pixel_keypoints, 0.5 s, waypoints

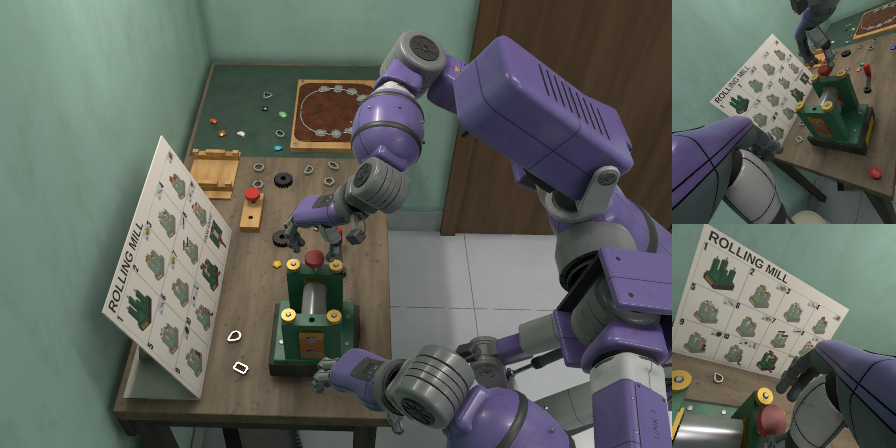R -39 46 1117, -3 66 75, -90 -34 27, 46, tips 15 16 124, 24 77 125, 6 77 125, -10 40 65. L 39 247 885, 1 67 74, 75 49 -45, 96, tips 15 12 123, 21 -106 124, 4 -106 125, -13 -107 122. Base. Camera 1095, -1 -67 -74

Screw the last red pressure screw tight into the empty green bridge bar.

R452418576470496570438476570t500499500i500500500m500501500r500500500 L529695501 B500500500
